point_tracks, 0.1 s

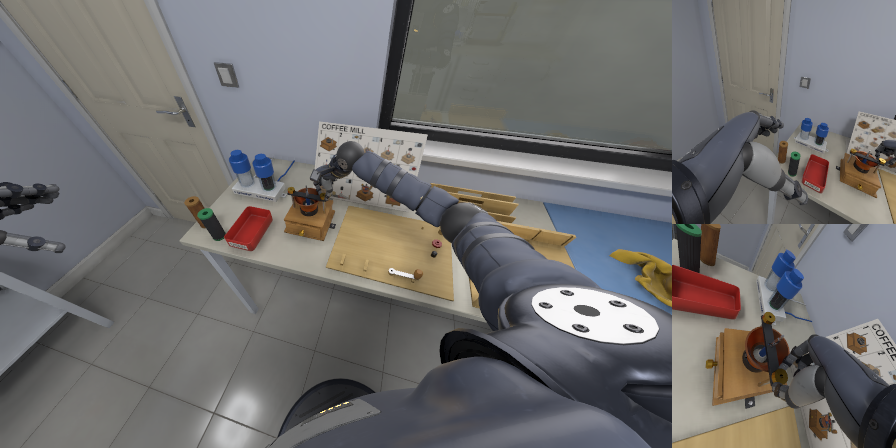R -41 -100 769, 0 66 76, -64 -58 50, 8, tips 16 32 124, 17 65 125, 7 44 67, -10 40 60, -21 40 54. L -470 -11 369, 53 2 85, 50 80 -33, 96, tips 15 12 123, 21 -106 124, 4 -106 125, -13 -107 122, -28 -104 102. Base. Head -24 49. Camera 672, 0 -66 -75
0: (321.5, 163.9, 0.678)
1: (325.5, 195.9, 0.762)
2: (320.6, 191.8, 0.776)
3: (0.016, 0.032, 0.124)
4: (0.017, 0.065, 0.125)
5: (0.007, 0.044, 0.067)
6: (-0.010, 0.040, 0.060)
7: (-0.021, 0.040, 0.054)
10: (-113.0, 211.8, 0.267)
11: (52.4, 245.8, 0.350)
12: (46.7, 189.7, 0.387)
13: (0.015, 0.012, 0.123)
14: (0.021, -0.106, 0.124)
15: (0.004, -0.106, 0.125)
16: (-0.013, -0.107, 0.122)
17: (-0.028, -0.104, 0.102)
base: (0.000, 0.000, 0.000)
head: (-0.418, 0.853)

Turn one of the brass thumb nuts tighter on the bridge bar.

0: (321.5, 163.8, 0.678)
1: (324.8, 195.2, 0.763)
2: (321.2, 192.2, 0.773)
3: (0.017, 0.054, 0.116)
4: (0.019, 0.043, 0.117)
5: (0.007, 0.043, 0.065)
6: (-0.010, 0.040, 0.058)
7: (-0.021, 0.040, 0.053)
10: (-113.3, 211.9, 0.266)
11: (52.3, 245.9, 0.349)
12: (46.5, 189.7, 0.387)
